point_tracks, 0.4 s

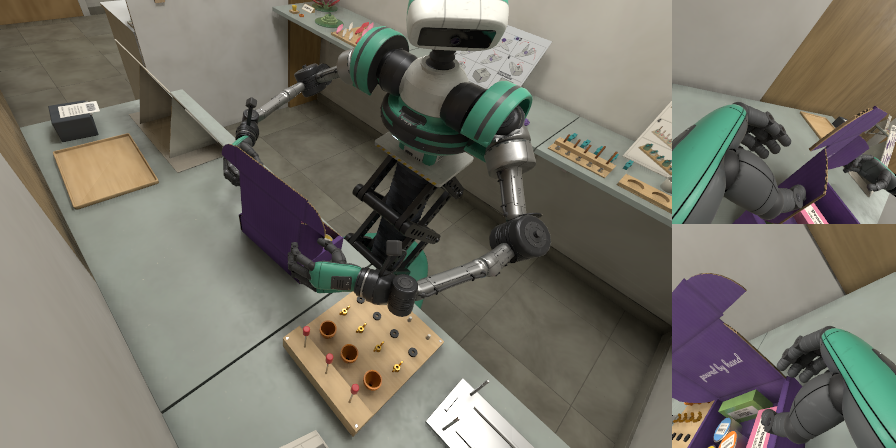R -238 -140 949, 56 77 -30, -78 36 -52, 46, tips 16 16 124, 21 77 125, 4 77 125, -12 78 121, -28 80 110. L -58 47 734, -48 -50 72, 88 -21 43, 45, tips 15 -17 124, 21 -77 125, 4 -77 125, -12 -78 122, -28 -80 110. Base. Camera 1574, 11 -68 -73
0: (229.0, 142.3, 0.985)
1: (259.7, 169.2, 0.966)
2: (238.1, 176.0, 0.932)
3: (0.016, 0.016, 0.124)
4: (0.021, 0.077, 0.125)
5: (0.004, 0.077, 0.125)
6: (-0.012, 0.078, 0.121)
7: (-0.028, 0.080, 0.110)
10: (334.6, 279.6, 0.647)
11: (321.7, 241.4, 0.748)
12: (293.9, 248.6, 0.720)
13: (0.015, -0.017, 0.124)
14: (0.021, -0.077, 0.125)
15: (0.004, -0.077, 0.125)
16: (-0.012, -0.078, 0.122)
17: (-0.028, -0.080, 0.110)
base: (0.000, 0.000, 0.000)

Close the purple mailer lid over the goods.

0: (207.5, 134.9, 0.923)
1: (241.4, 161.7, 0.905)
2: (218.1, 168.5, 0.867)
3: (0.016, 0.015, 0.124)
10: (334.4, 279.9, 0.647)
11: (321.7, 241.5, 0.748)
12: (293.7, 248.7, 0.720)
13: (0.015, -0.016, 0.125)
16: (-0.012, -0.077, 0.122)
